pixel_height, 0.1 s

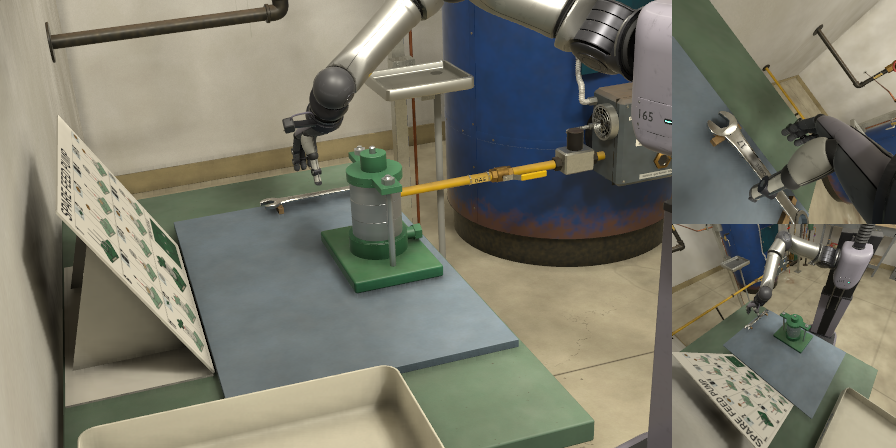R -97 585 1544, -6 100 -3, -41 0 91, 76, tips 13 -6 104, 18 82 105, 3 83 105, -10 84 102. Base. Camera 658, -3 41 91, 100 8 0

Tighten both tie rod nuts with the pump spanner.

R309183050500501500479t500512500i500488500m500488500r500488500 B500500500
